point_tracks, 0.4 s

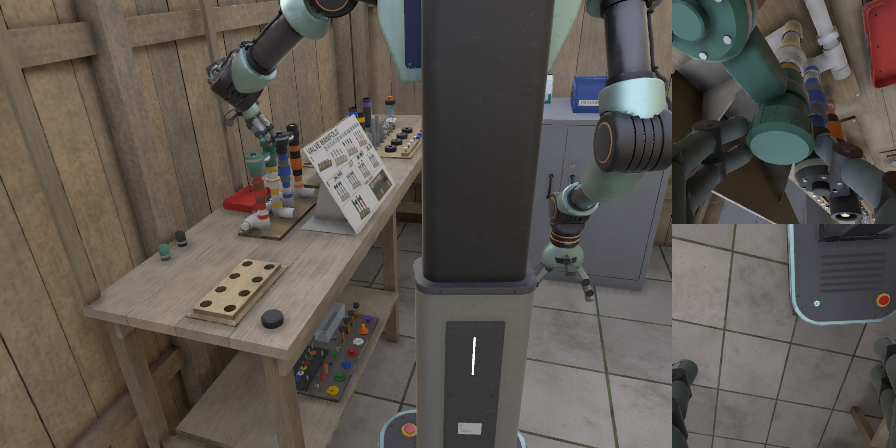R 529 174 1158, 8 90 43, -99 2 13, 126, tips 0 -75 146, 12 74 147, -12 74 147. L -215 -261 1485, 44 70 57, -58 -26 77, 46, tips 0 31 145, 12 -34 146, -12 -32 146. Base. Camera 1451, -8 -90 -43
0: (561.6, 251.9, 1.105)
1: (587.6, 295.3, 1.148)
2: (523.6, 295.5, 1.167)
3: (0.000, -0.075, 0.146)
4: (0.012, 0.074, 0.147)
5: (-0.012, 0.074, 0.147)
10: (243.9, 105.6, 1.417)
11: (260.3, 136.7, 1.511)
12: (270.3, 139.5, 1.460)
13: (0.000, 0.031, 0.145)
14: (0.012, -0.034, 0.146)
15: (-0.012, -0.032, 0.146)
base: (0.000, 0.000, 0.000)

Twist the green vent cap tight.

0: (561.8, 252.0, 1.105)
1: (587.8, 295.5, 1.148)
2: (523.7, 295.6, 1.167)
10: (255.3, 102.2, 1.414)
11: (255.1, 139.0, 1.497)
12: (277.1, 138.5, 1.471)
13: (0.000, 0.037, 0.146)
14: (0.012, -0.035, 0.147)
15: (-0.012, -0.036, 0.147)
